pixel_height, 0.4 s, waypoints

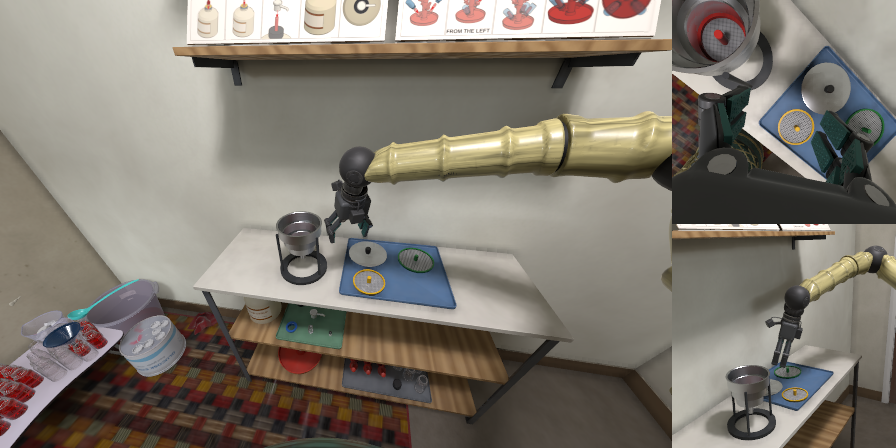R 33 395 541, -7 96 28, 96 -1 29, 89. Camera 596, 0 56 83, 100 0 0

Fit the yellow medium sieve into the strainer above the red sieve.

R366267072520512506506
